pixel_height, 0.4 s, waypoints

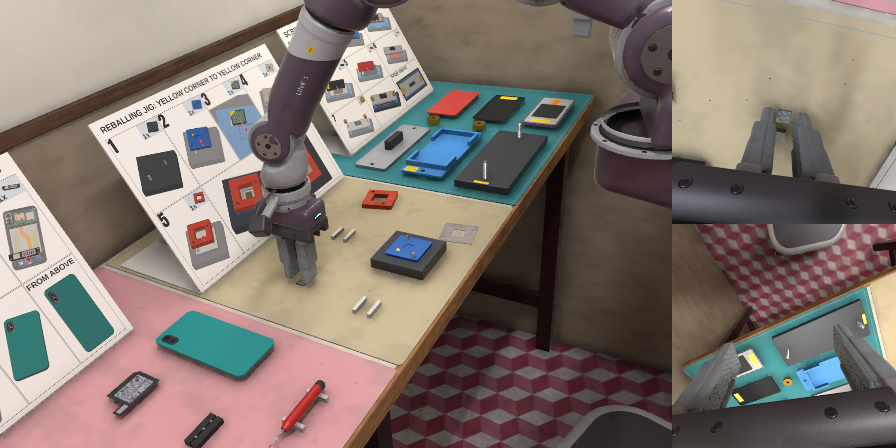R 412 298 1086, 0 100 0, -74 0 -68, 94. L -115 547 794, 0 100 -1, -85 0 53, 21. Base. Camera 570, -6 51 86, 99 11 0

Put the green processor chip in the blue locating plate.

R597021272 L300276011500500500496 B500500500
